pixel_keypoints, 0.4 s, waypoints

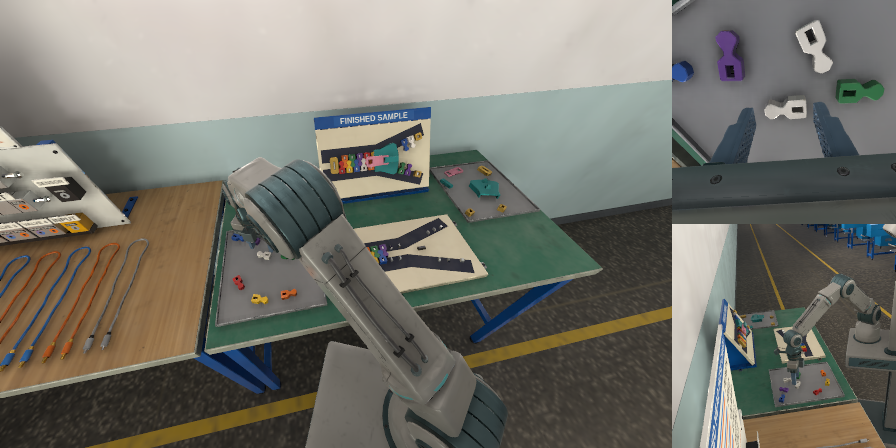R -232 69 762, 0 67 74, 98 15 -13, 53. Base. Head 12 49. Camera 669, 0 -66 -75

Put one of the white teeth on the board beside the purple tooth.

R419502526417535523438540525 B500500500
